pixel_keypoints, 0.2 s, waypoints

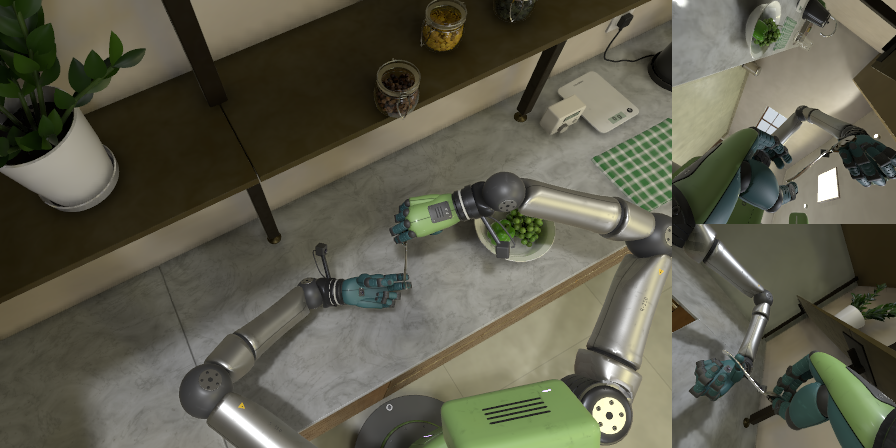R 132 22 952, -45 24 86, -85 17 -49, 0, tips 16 36 124, 23 52 125, 6 48 125, -10 43 56, -22 42 51. L 127 121 971, 49 -15 -86, -87 -3 -49, 26, tips 15 -26 125, 23 -67 126, 6 -67 125, -10 -40 66, -21 -39 60. Camera 2173, -5 -43 -90

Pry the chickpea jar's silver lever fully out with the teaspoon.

R599493500567512502558516499t500510497i499496499m499493496r500500500l500500500 L533587481558585480573584478t500500500i500500500m499500500r500500500l500500500
